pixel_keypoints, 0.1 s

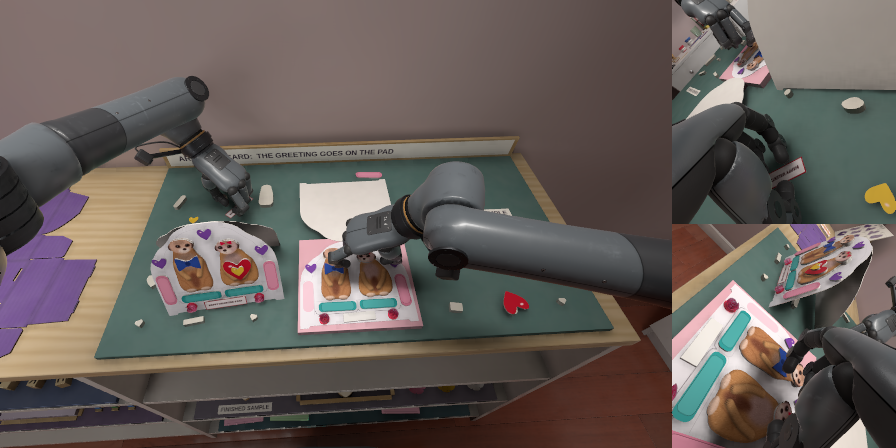R 54 66 593, 4 47 88, -100 -4 7, 32, tips 18 15 108, 27 82 110, 6 44 75, -13 40 66. L -225 -35 720, -1 64 77, -90 -35 28, 7, tips 17 -29 108, 25 -63 109, 6 -43 73, -13 -41 65. Base. Camera 553, 0 -63 -78

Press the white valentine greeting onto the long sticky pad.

R572508485573560482546560478t500500500i500496499m500500500r500500500 L381404483390465487402473484t500503500i501498500m500500502r500500502 B500500500
